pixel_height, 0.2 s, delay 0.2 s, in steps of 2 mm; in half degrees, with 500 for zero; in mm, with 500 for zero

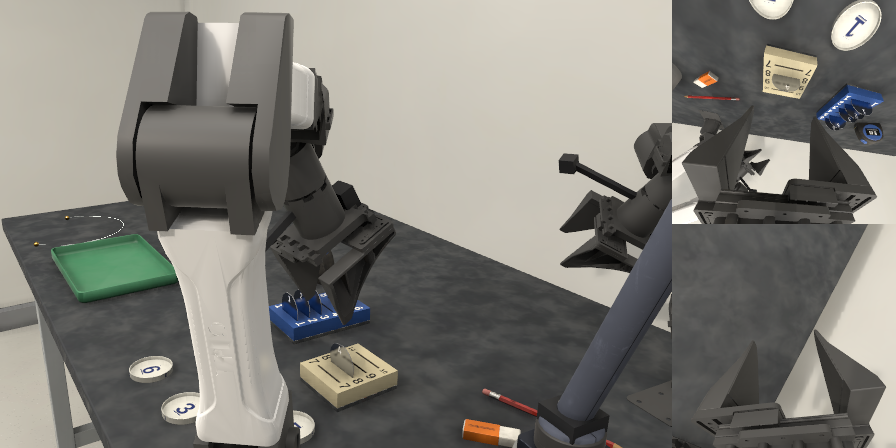R 363 326 921, -39 79 48, 24 -42 87, 75. L -11 317 680, 39 88 28, -57 0 82, 75. Camera 1241, 0 31 95, 100 -1 0

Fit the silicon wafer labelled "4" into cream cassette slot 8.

R567243458 L323296466500500500500
